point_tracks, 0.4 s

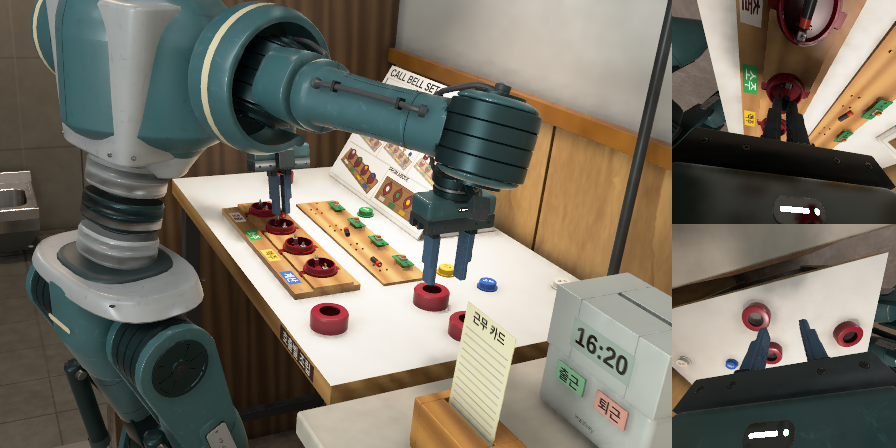R 157 70 1087, -7 92 37, -90 10 -41, 42. L -105 -31 1439, 4 99 15, 90 -10 42, 8. Base. Camera 575, 7 -93 -37
0: (454.5, 193.4, 1.042)
1: (461.9, 268.9, 1.100)
2: (425.5, 274.5, 1.074)
10: (276.6, 143.6, 1.421)
11: (287.1, 206.0, 1.445)
12: (273.1, 207.5, 1.433)
base: (0.000, 0.000, 0.000)

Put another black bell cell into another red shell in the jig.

0: (454.4, 193.5, 1.042)
1: (461.8, 269.1, 1.100)
2: (425.4, 274.6, 1.074)
10: (276.2, 149.5, 1.425)
11: (284.8, 211.9, 1.447)
12: (274.8, 213.0, 1.439)
